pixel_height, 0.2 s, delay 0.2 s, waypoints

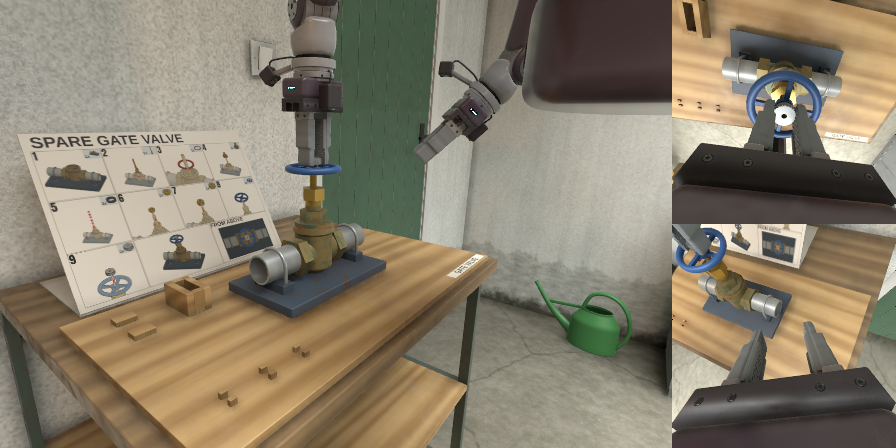R 169 62 758, -70 71 9, 13 -1 99, 48. L -37 64 656, 0 100 0, 64 0 77, 24. Base. Camera 297, 0 26 96, 100 -2 0

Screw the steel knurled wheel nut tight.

R422152235500500500500 L312156234500499500512 B500500500
